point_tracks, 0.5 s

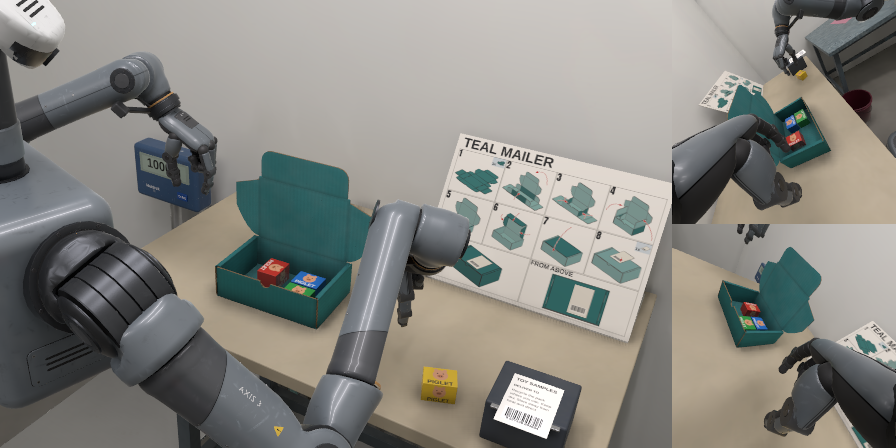R 100 127 1184, -5 85 52, -16 -52 84, 38, tips 16 9 124, 27 83 125, 6 44 75, -13 40 67. L -273 -80 1383, -7 88 47, -96 -18 20, 29, tips 17 -15 123, 26 -77 125, 6 -44 75, -13 -40 66. Base. Camera 801, 5 -88 -48
0: (403.9, 239.4, 1.122)
1: (400.6, 312.4, 1.160)
2: (392.4, 290.7, 1.208)
3: (0.016, 0.009, 0.124)
4: (0.027, 0.083, 0.125)
5: (0.006, 0.044, 0.075)
6: (-0.013, 0.040, 0.067)
10: (189.6, 121.3, 1.327)
11: (179.5, 179.0, 1.388)
12: (203.4, 183.3, 1.378)
13: (0.017, -0.015, 0.123)
14: (0.026, -0.077, 0.125)
15: (0.006, -0.044, 0.075)
16: (-0.013, -0.040, 0.066)
base: (0.000, 0.000, 0.000)

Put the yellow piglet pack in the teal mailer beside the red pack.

0: (455.7, 276.6, 1.072)
1: (444.2, 350.2, 1.113)
2: (448.9, 326.4, 1.160)
10: (189.6, 121.3, 1.327)
11: (179.5, 178.9, 1.388)
12: (203.4, 183.3, 1.378)
